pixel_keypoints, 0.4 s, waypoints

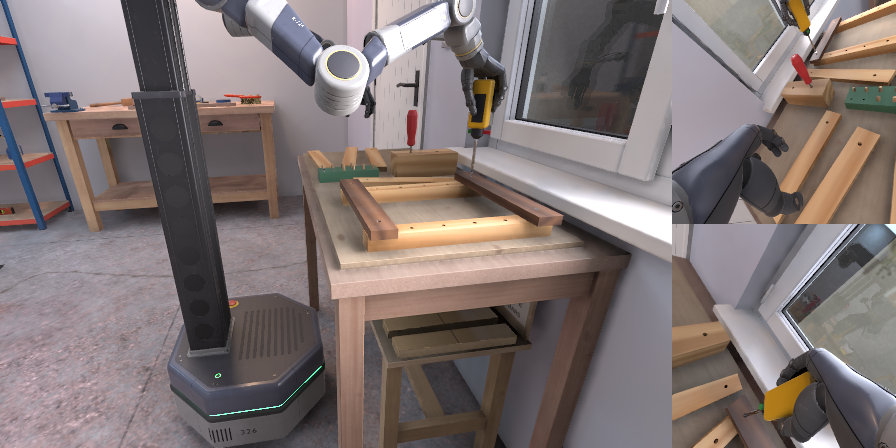R 339 -279 857, 9 92 37, 83 -27 48, 35, tips -2 16 122, 22 62 124, 5 69 125, -12 74 122, -27 65 109. L 77 -396 1271, 2 92 39, -90 -16 42, 60, tips 15 -9 125, 23 -84 126, 6 -84 125, -10 -40 66, -22 -39 59. Base. Camera 1065, -2 -92 -39

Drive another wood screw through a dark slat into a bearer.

R641253504632335508642332500t513520499i500495499m500494499r500496499l500500500 L520280500509334502533335498t500500500i500500500m500500500r500500500l500500500 B500500500
